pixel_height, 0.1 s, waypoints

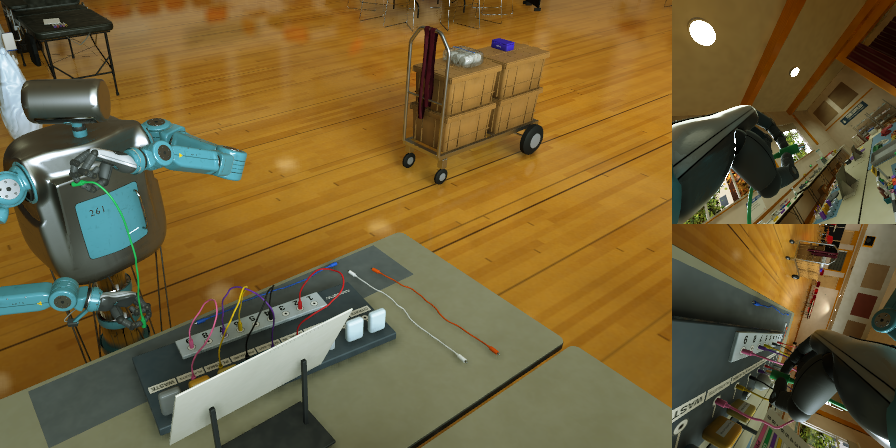R -511 1075 1207, 75 54 -39, 46 -1 89, 1, tips 18 34 107, 19 55 108, 7 45 63. L -586 637 1178, -48 44 -76, 24 90 37, 1, tips 18 -34 106, 20 -56 109, 7 -45 62. Base. Camera 1244, 0 53 85, 100 0 0

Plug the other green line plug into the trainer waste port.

R132340152500499500499t501513493i503485491m500500501 L062204590500499500499t501487493i501513492m500500500 B500500500
